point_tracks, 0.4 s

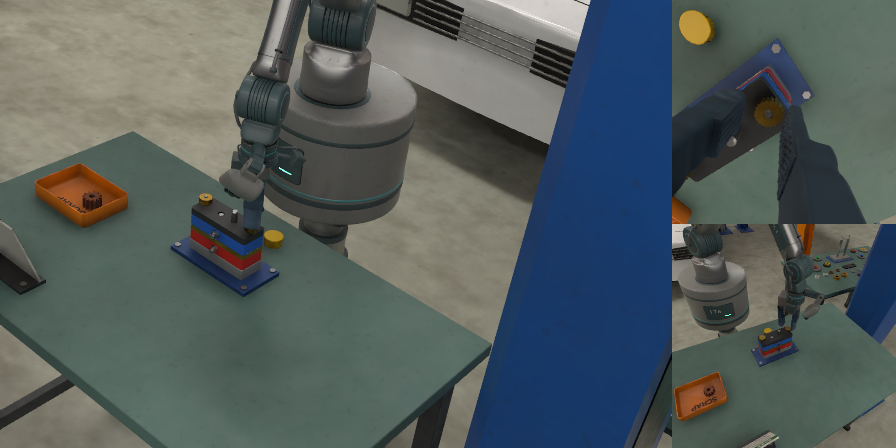R -154 -6 1809, -13 82 56, -1 57 -82, 34. Base. Camera 1170, 12 -82 -56
0: (256.3, 164.2, 1.742)
1: (252.1, 211.7, 1.831)
2: (249.7, 228.2, 1.787)
base: (0.000, 0.000, 0.000)

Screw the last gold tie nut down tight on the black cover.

0: (262.8, 162.9, 1.748)
1: (246.3, 212.7, 1.826)
2: (268.8, 224.6, 1.803)
